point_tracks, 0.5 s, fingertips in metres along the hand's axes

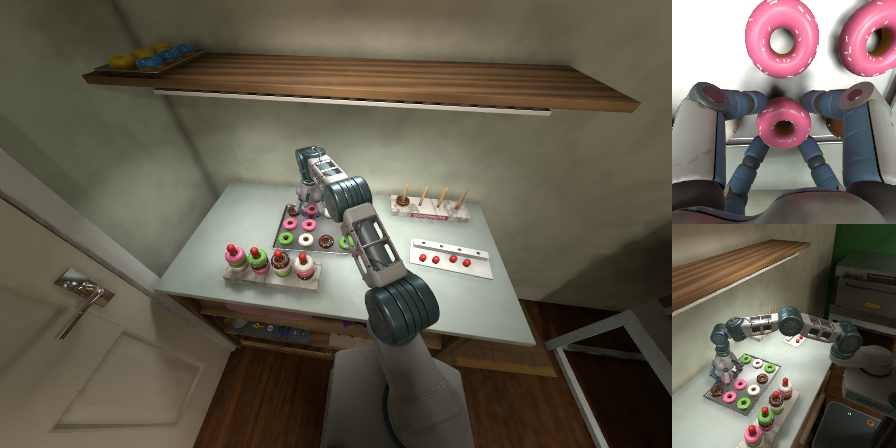R -103 -64 956, -4 60 80, -64 -63 44, 52, tips 0 -36 157, 36 0 157, 0 36 157, -37 0 157. Base. Camera 707, 0 -66 -75
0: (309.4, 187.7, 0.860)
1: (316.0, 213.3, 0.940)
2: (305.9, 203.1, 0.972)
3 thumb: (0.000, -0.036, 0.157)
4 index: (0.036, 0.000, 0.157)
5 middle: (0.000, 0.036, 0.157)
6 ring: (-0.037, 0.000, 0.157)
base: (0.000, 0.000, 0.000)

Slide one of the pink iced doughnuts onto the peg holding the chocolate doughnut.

0: (327.9, 176.1, 0.828)
1: (332.0, 202.1, 0.912)
2: (323.5, 194.1, 0.937)
3 thumb: (0.000, -0.031, 0.156)
4 index: (0.028, 0.000, 0.155)
5 middle: (0.000, 0.028, 0.155)
6 ring: (-0.028, 0.000, 0.155)
